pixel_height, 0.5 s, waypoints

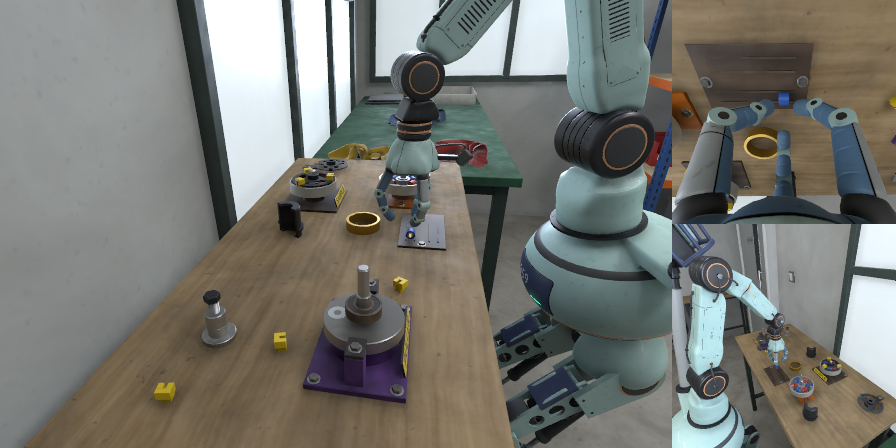R 129 335 711, 0 100 -1, -67 -1 -74, 35, tips 0 -21 147, 18 11 147, -30 17 147. Base. Camera 388, -1 44 90, 100 3 0

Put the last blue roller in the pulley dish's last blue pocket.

R408226028500499500501t500500500i500500500m500501500 B500500500
